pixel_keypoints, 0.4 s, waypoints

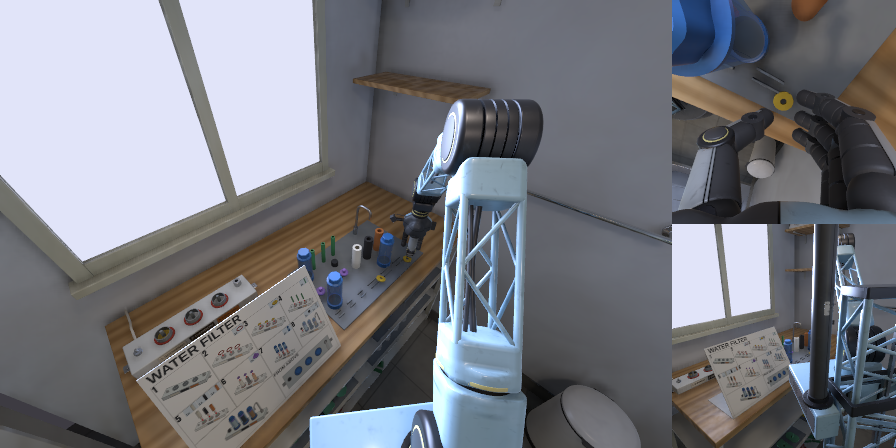R 304 99 1038, 0 76 65, 33 -61 72, 28, tips 0 -26 176, 30 25 178, 0 25 179, -30 24 178. Base. Camera 1637, 0 -77 -64

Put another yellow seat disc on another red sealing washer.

R579503502572543499574529507t500498500i500501500m500501500r500501500 B500500500
